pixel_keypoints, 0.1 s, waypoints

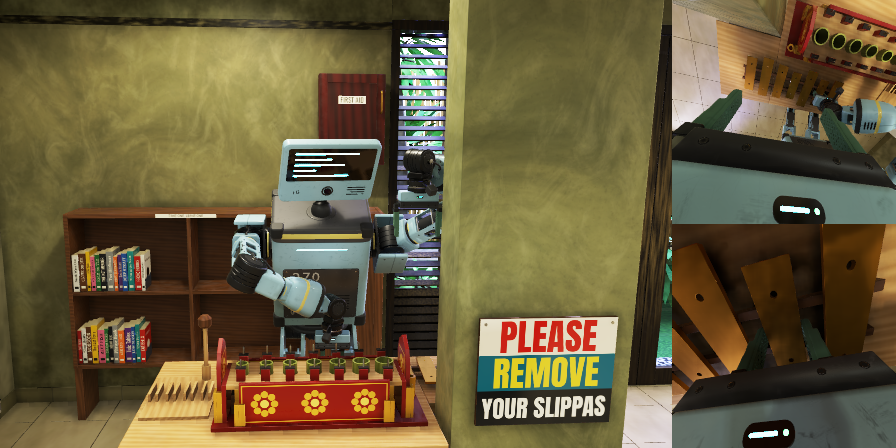R -12 467 1896, -1 99 17, -100 0 -2, 47. L 237 24 1706, -1 99 17, -100 0 -7, 110. Base. Camera 1538, 1 -99 -17

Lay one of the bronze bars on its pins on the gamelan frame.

R495652498503705498487705498 L581450500 B500500500
